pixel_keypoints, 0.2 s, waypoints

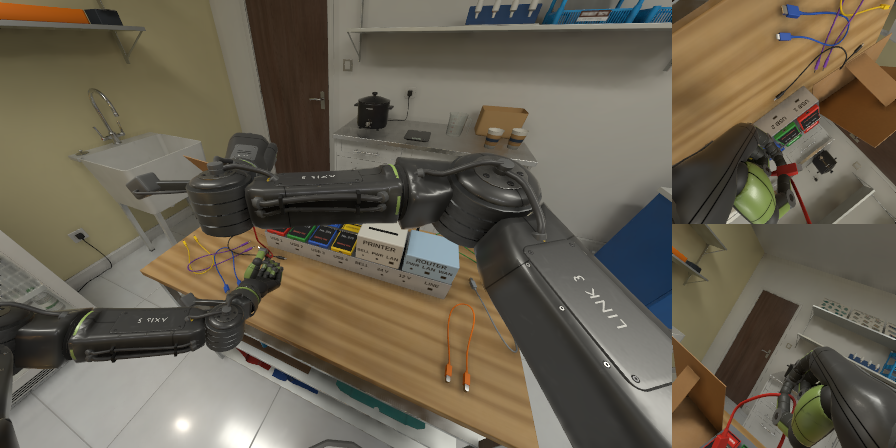R -172 -109 457, -18 11 98, 3 -99 11, 0, tips 19 40 105, 20 49 106, 7 45 62, -10 43 56, -22 42 51. L -180 67 595, 20 -86 47, 1 -47 -88, 0, tips 16 -35 105, 19 -56 108, 6 -45 63, -10 -42 57, -22 -41 51. Base. Head 4 39. Camera 628, 0 -78 -63

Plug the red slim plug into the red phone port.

R423396578428435556429422555t502519487i504482487m500500500r500500500l500500500 L408597479427530508428534495t503481489i505520486m500500499r500499499l501501501
